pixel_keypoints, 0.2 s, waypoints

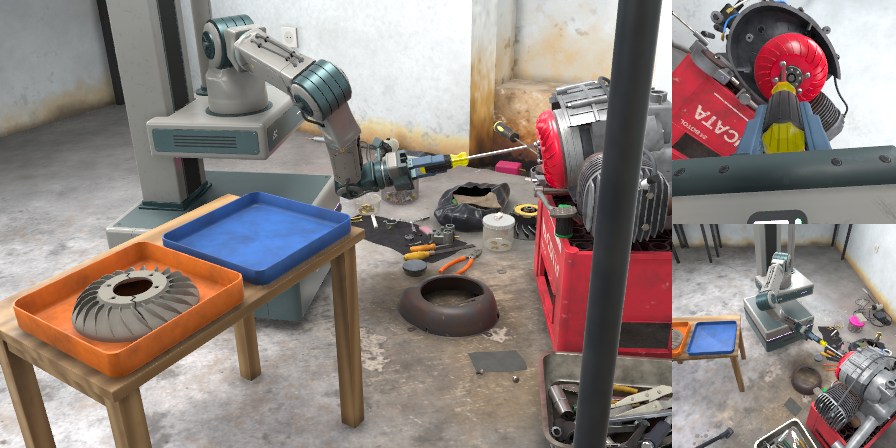R 246 -141 1676, 96 -16 -22, -27 -44 -86, 31. Base. Camera 952, -6 -91 -42

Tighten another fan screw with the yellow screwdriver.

R553423501604416499602402504
